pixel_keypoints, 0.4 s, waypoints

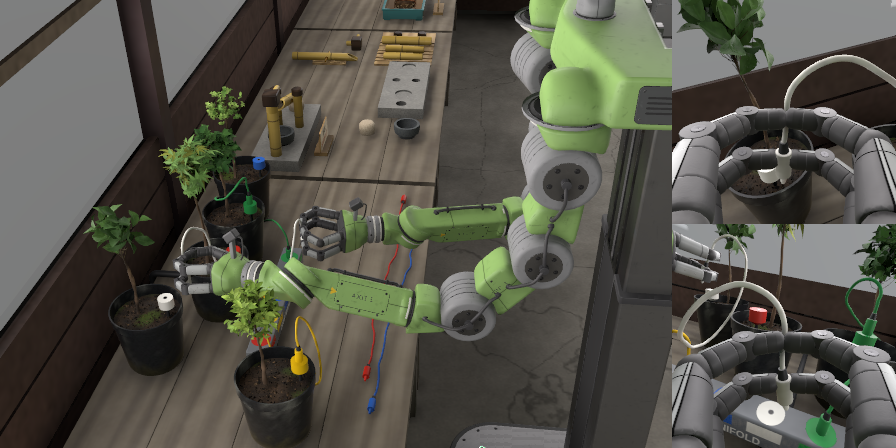R -82 21 1750, -99 5 -11, -12 -71 69, 0, tips 20 -6 131, 18 6 131, -18 10 128, -18 -12 128. L -298 81 1556, -92 -10 38, 39 -34 85, 0, tips 19 7 130, 18 -5 130, -18 -11 128, -18 11 128. Base. Camera 1969, -4 -83 -56

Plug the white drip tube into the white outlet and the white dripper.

R500544497445545511446536512t499525476i500463459m500465470r500535469 L383582497328563487323572488t499476477i500536462m500535469r500466469 B500500500
